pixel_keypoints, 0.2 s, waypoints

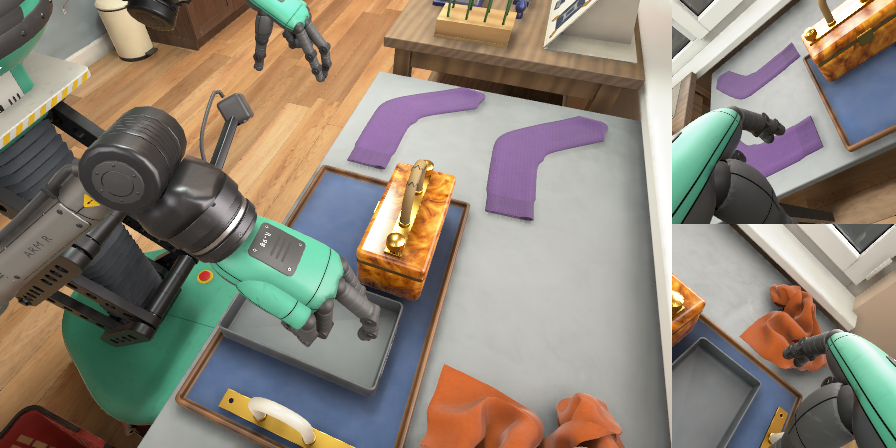R -26 87 411, 3 63 78, 96 21 -20, 96, tips 15 -12 123, 23 106 124, 6 106 125, -10 40 66, -21 39 60. L -81 -271 693, 3 63 78, -96 -21 20, 96, tips 15 12 123, 23 -106 124, 6 -106 125, -10 -39 72, -21 -38 70. Camera 1270, -3 -63 -78

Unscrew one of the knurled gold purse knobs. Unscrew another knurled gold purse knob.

R463520501t500500500i500499500m499500500r500500500l501500500 L444157500t500500500i500501500m500500500r500500496l500499491
